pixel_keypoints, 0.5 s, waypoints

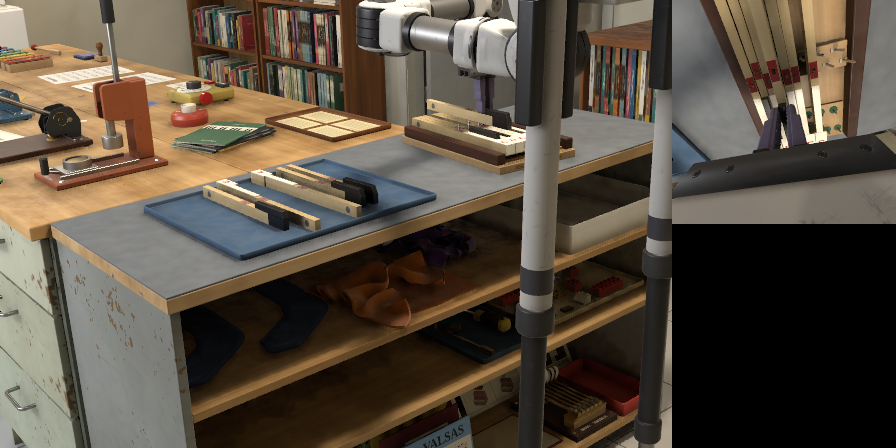R 328 -260 2026, 6 94 34, 86 -23 46, 10. Camera 573, -5 -94 -34

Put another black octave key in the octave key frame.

R646246501642328502650325500
